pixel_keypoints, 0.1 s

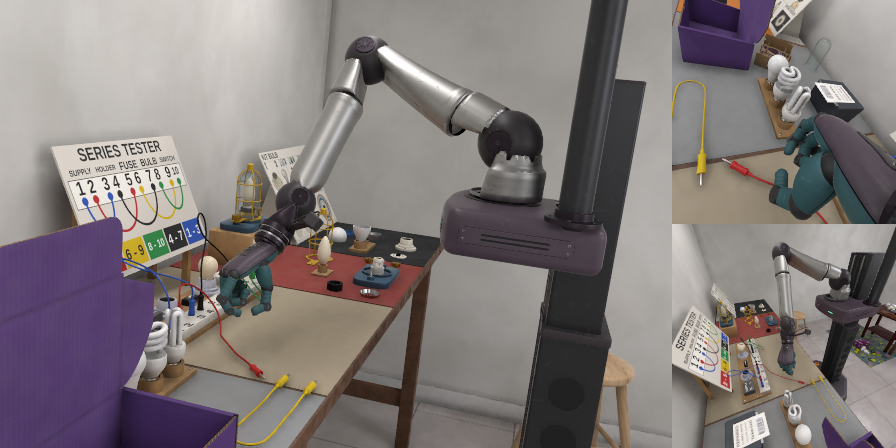R -158 165 1198, 0 100 -1, -81 -1 -59, 9, tips 17 30 107, 18 65 108, 6 43 75, -10 40 66, -22 39 59. Base. Camera 506, 9 -97 -21

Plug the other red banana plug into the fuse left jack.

R408555504419656494406658498t500500500i499500500m499500499r500500500l501500500 B500500500
